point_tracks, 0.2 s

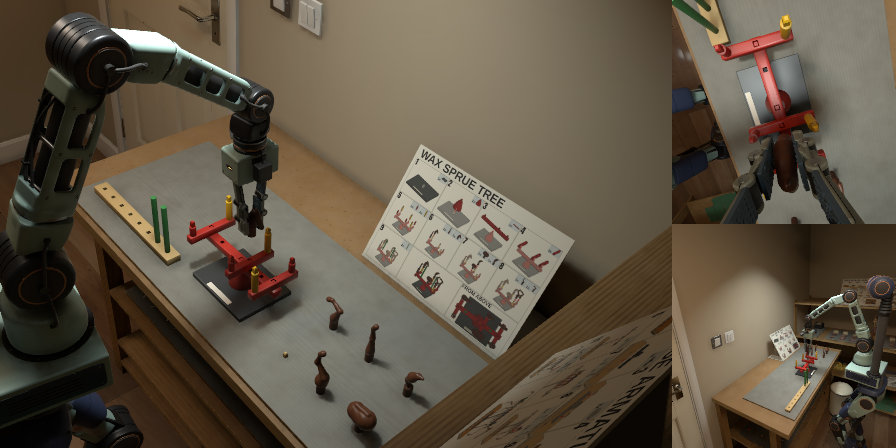R -174 -6 1488, -7 78 63, 75 -37 54, 23. Base. Camera 1164, 8 -77 -63
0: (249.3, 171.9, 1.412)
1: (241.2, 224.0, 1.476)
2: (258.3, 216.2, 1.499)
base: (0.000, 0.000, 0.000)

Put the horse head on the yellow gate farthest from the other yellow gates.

0: (240.8, 156.8, 1.444)
1: (237.7, 206.3, 1.515)
2: (245.6, 202.8, 1.525)
